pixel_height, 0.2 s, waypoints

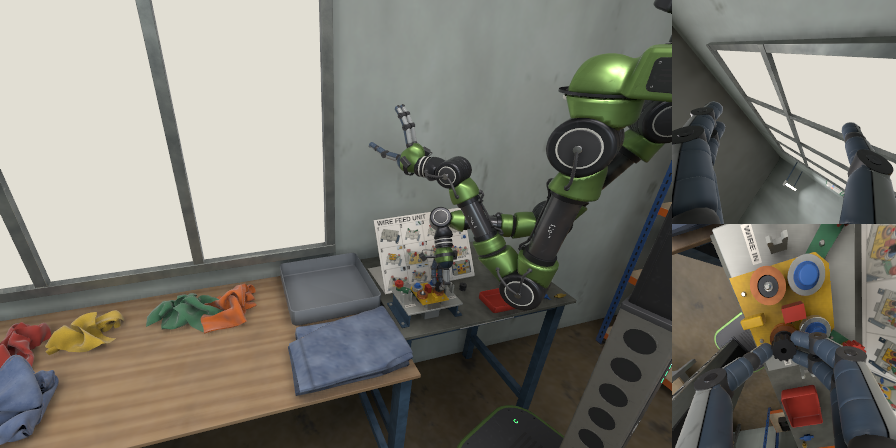R 367 786 1066, 0 100 0, -11 0 99, 19, tips 0 -20 144, 12 16 146, -12 15 146. L 146 235 1066, -58 -62 53, -46 79 41, 126, tips 0 75 145, 12 -74 147, -12 -74 147. Base. Camera 924, 0 45 89, 100 1 0

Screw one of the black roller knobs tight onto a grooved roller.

R439282138500509500485t500514495i500486495m500487495 L386128688i500500500m500500500 B500500500
